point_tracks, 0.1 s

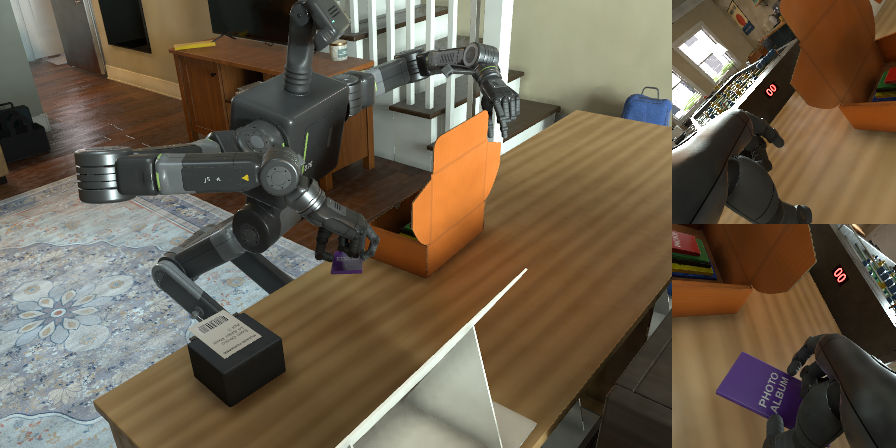R 21 69 1145, 7 88 46, 100 -5 -5, 31, tips 16 15 110, 16 78 111, 6 45 63, -10 42 56, -22 42 51. L 402 -228 1526, 12 98 16, -14 -14 98, 49, tips 15 -3 125, 15 -90 125, 6 -44 74, -10 -40 66, -22 -39 59. Base. Camera 728, -6 -88 -48
0: (342.5, 202.1, 1.090)
1: (332.8, 260.3, 1.147)
2: (360.0, 259.0, 1.144)
3: (0.016, 0.015, 0.110)
4: (0.016, 0.078, 0.111)
5: (0.006, 0.045, 0.063)
6: (-0.010, 0.042, 0.056)
7: (-0.022, 0.042, 0.051)
10: (492.5, 82.7, 1.507)
11: (490.9, 131.7, 1.560)
12: (501.9, 131.5, 1.492)
13: (0.015, -0.003, 0.125)
14: (0.015, -0.090, 0.125)
15: (0.006, -0.044, 0.074)
16: (-0.010, -0.040, 0.066)
17: (-0.022, -0.039, 0.059)
base: (0.000, 0.000, 0.000)

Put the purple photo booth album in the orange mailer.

0: (357.7, 187.4, 1.142)
1: (351.7, 244.1, 1.197)
2: (369.7, 241.4, 1.201)
3: (0.016, 0.023, 0.109)
4: (0.017, 0.071, 0.109)
5: (0.006, 0.045, 0.064)
10: (492.7, 82.8, 1.507)
11: (491.0, 131.8, 1.560)
12: (502.0, 131.6, 1.493)
16: (-0.010, -0.040, 0.067)
17: (-0.021, -0.039, 0.060)
